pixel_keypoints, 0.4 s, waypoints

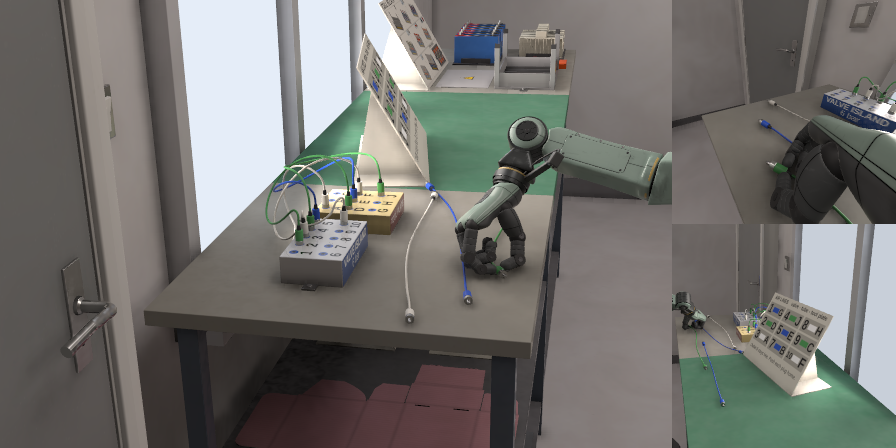R 277 89 1661, 19 97 -13, -95 14 -28, 1, tips 23 41 127, 25 69 129, 8 52 88, -13 48 78. Base. Camera 673, -4 -94 -35

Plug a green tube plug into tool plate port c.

R646467498664568498656570499t501507498i501494498m500500495r500500495 B500500500
